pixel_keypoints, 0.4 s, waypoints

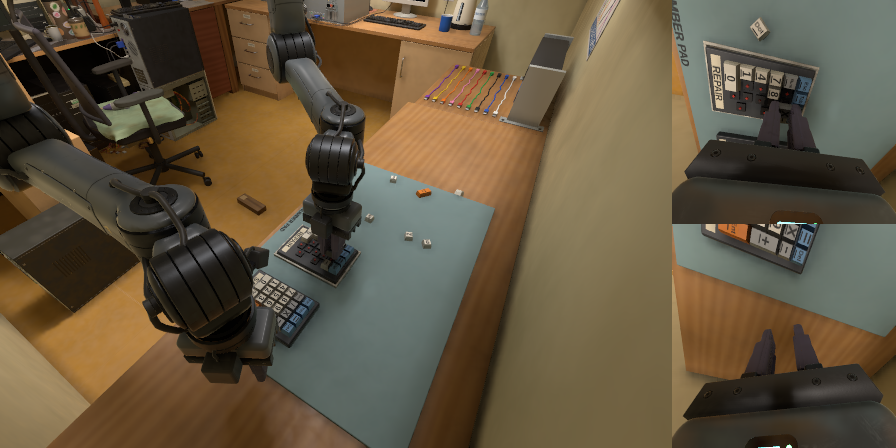R -120 193 420, -2 70 71, 100 3 -1, 28. L -9 49 620, -2 70 71, 87 37 -34, 16. Base. Camera 537, 2 -70 -71

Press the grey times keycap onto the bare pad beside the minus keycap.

R392648502394710501429712501 L496470499501541501489531498 B500500500
